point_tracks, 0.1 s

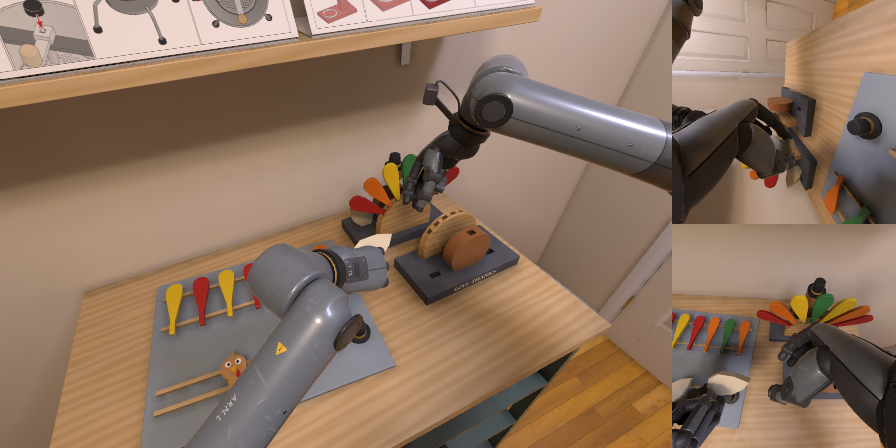R 148 -43 594, -32 93 18, -4 -20 98, 41, tips 17 18 124, 26 75 125, 6 76 125, -13 40 67. L 39 86 574, -5 8 100, -99 11 -5, 8, tips 16 -29 123, 25 -63 124, 6 -45 64, -14 -43 57. Camera 592, -5 -76 -64
0: (440.3, 136.0, 0.573)
1: (420.5, 201.9, 0.565)
2: (410.9, 197.6, 0.624)
3: (0.017, 0.018, 0.124)
4: (0.026, 0.075, 0.125)
5: (0.006, 0.076, 0.125)
6: (-0.013, 0.040, 0.067)
10: (366.9, 278.0, 0.454)
11: (349.4, 272.6, 0.573)
12: (365.0, 270.7, 0.574)
13: (0.016, -0.029, 0.123)
14: (0.025, -0.063, 0.124)
15: (0.006, -0.045, 0.064)
16: (-0.014, -0.043, 0.057)

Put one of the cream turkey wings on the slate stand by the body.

0: (435.2, 133.7, 0.573)
1: (413.1, 197.5, 0.557)
2: (404.9, 195.9, 0.617)
6: (-0.013, 0.040, 0.066)
10: (375.0, 271.6, 0.459)
11: (359.8, 258.7, 0.579)
12: (370.9, 258.2, 0.579)
13: (0.019, -0.044, 0.119)
14: (0.024, -0.050, 0.120)
15: (0.006, -0.044, 0.064)
16: (-0.013, -0.043, 0.056)
